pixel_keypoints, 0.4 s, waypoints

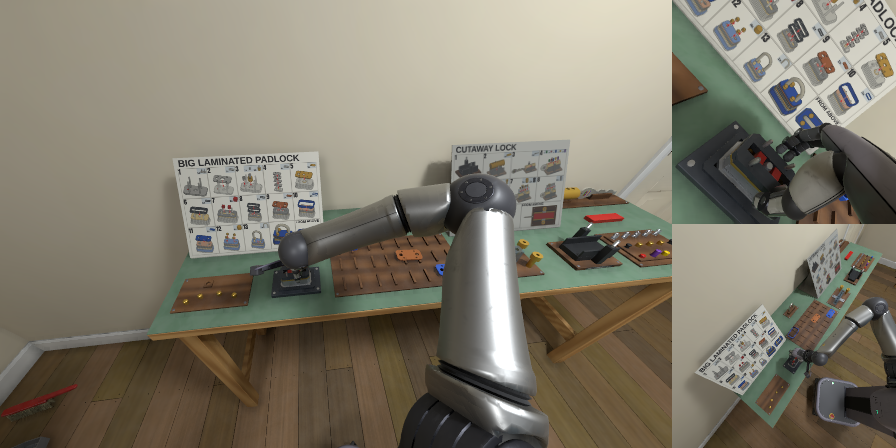R -102 122 609, -4 77 64, -11 -64 76, 48, tips 12 9 104, 20 69 105, 5 69 105, -8 34 52. Base. Head -32 40. Camera 543, 0 -77 -64

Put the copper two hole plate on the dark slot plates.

R458515493461581488461548499t500499500i500501500m500501500r500500503 B500500500 E501500
